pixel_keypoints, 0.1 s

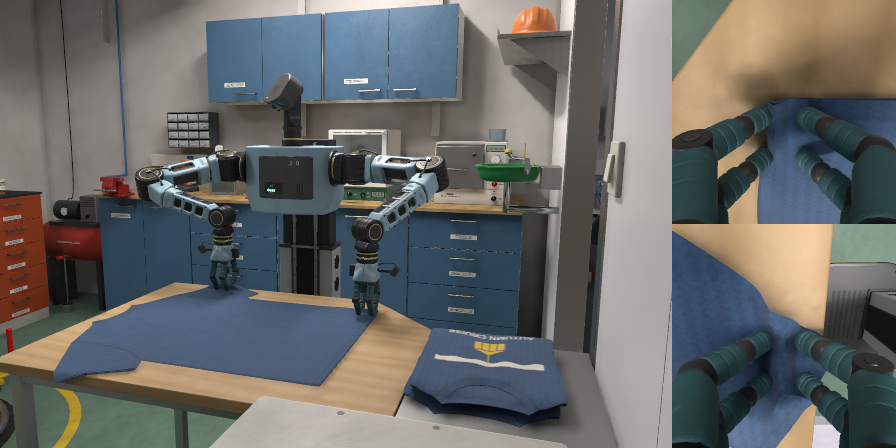R -357 195 1795, 0 99 16, 31 -15 94, 14, tips 19 -15 131, 19 15 131, -19 17 131, -19 -17 131. L 85 235 1548, 0 99 15, -31 14 -94, 17, tips 19 17 130, 19 -16 131, -19 -17 131, -19 17 130. Base. Camera 493, 0 -99 -16

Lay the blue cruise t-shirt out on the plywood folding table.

R386535498386592501390589496t500505500i500495500m500495500r500504500 L530563498528629501530624496t500496501i500504501m500504501r500500501 B500500500
